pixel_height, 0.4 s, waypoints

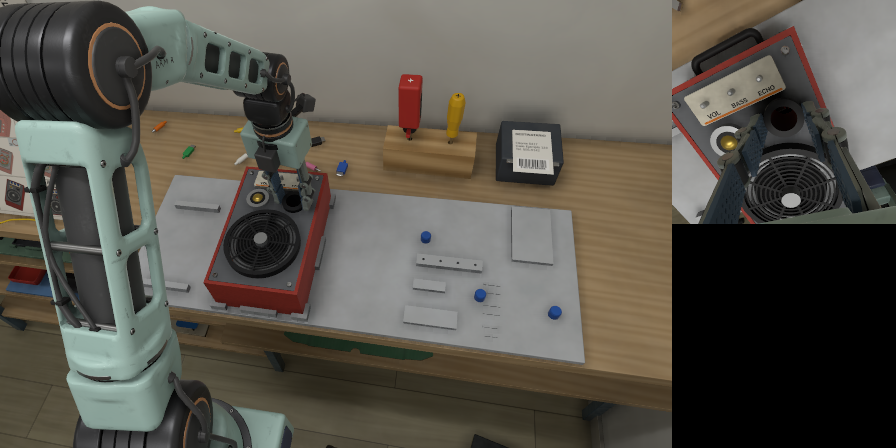R -149 734 577, 0 100 1, 94 0 -35, 45. Base. Camera 862, -7 82 57, 100 9 0

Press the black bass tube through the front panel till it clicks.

R293199113500500500491 B500500500
